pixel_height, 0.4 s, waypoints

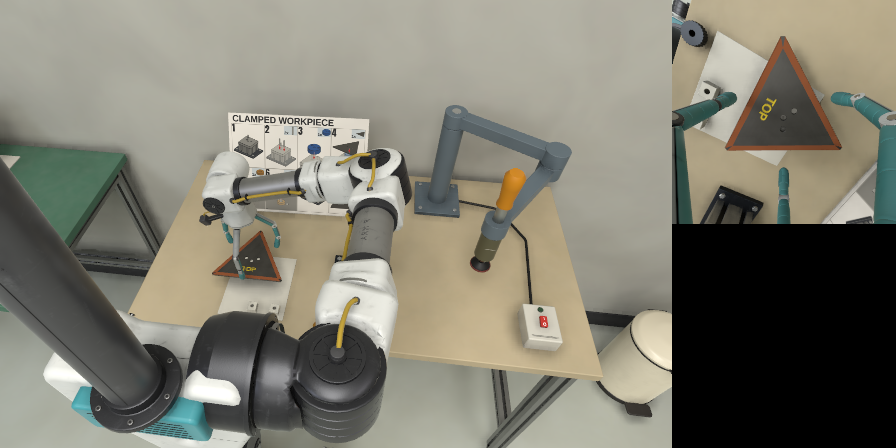R -245 938 719, 0 100 0, 13 0 99, 136, tips 0 -74 200, 64 37 200, -65 37 199. Base. Camera 1016, -1 75 66, 100 1 0

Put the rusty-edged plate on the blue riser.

R251260042500500500501t500500500i500500500m500500500 B500500500
